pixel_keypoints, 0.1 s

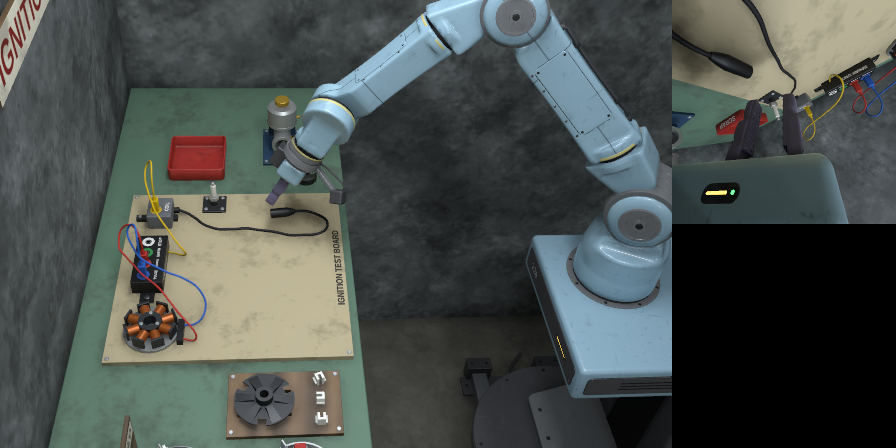R -110 -49 1351, -54 68 50, -22 46 -86, 26. Camera 977, 4 -73 -69

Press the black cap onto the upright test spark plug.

R474383516444446516444469519
